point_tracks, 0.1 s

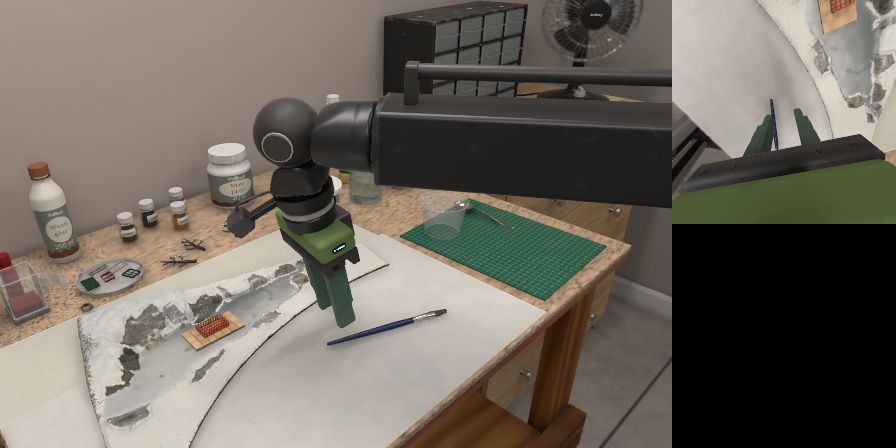R -1 110 716, 20 81 55, -53 -39 75, 36. Camera 482, -3 -88 -47
0: (314.6, 233.8, 0.650)
1: (345.8, 316.8, 0.695)
2: (323.5, 295.7, 0.737)

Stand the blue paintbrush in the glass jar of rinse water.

0: (334.7, 233.1, 0.639)
1: (375.4, 311.6, 0.687)
2: (352.6, 290.3, 0.730)
